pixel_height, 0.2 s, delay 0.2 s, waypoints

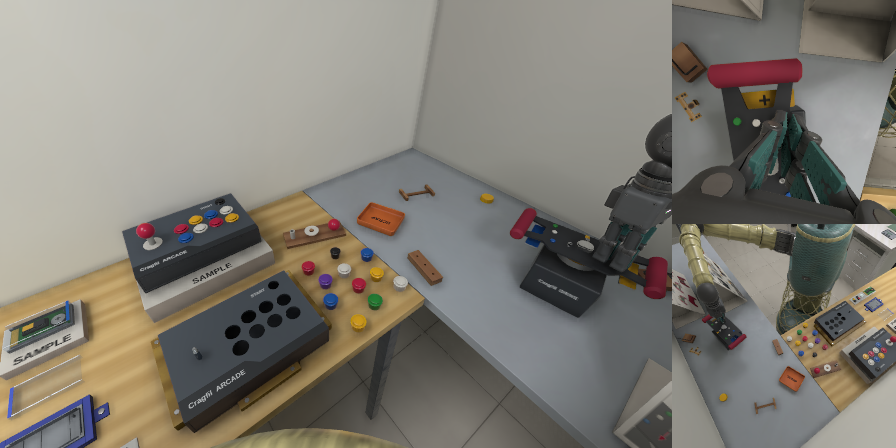R 538 421 397, 6 99 -10, -89 0 -45, 6. Base. Camera 575, 0 65 76, 100 0 0

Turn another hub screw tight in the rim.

R606256154500593500498 B500500500
